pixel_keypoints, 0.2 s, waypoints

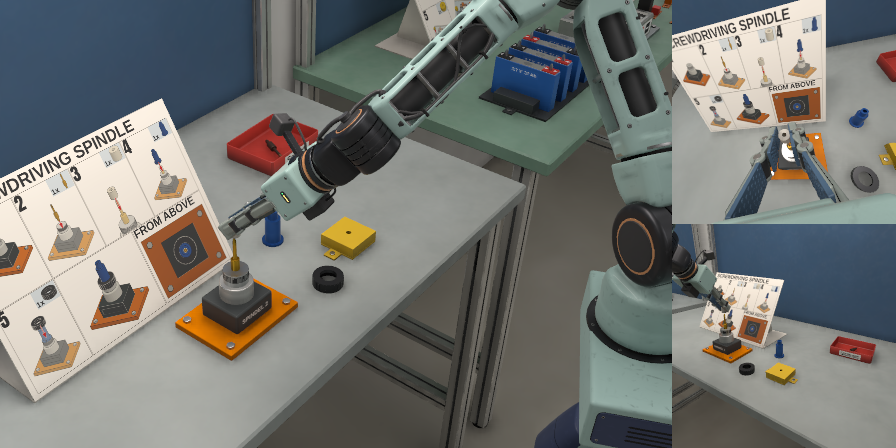R -145 -3 1333, -66 37 66, 45 -50 74, 18. Camera 977, 3 -81 -59

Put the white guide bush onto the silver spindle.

R451453502397505507405495497
